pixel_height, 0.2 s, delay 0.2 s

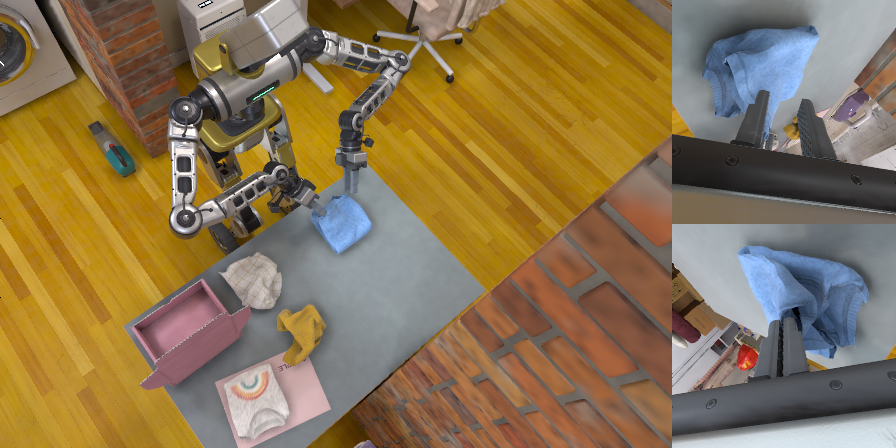R 77 1455 715, 67 70 -23, -47 64 60, 2. L 166 1435 793, 6 70 -71, 47 -65 -60, 30. Base. Camera 1546, 8 90 42, 100 -8 0

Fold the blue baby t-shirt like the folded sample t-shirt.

R318211080498500499499 L348185107498500499505 B500500500
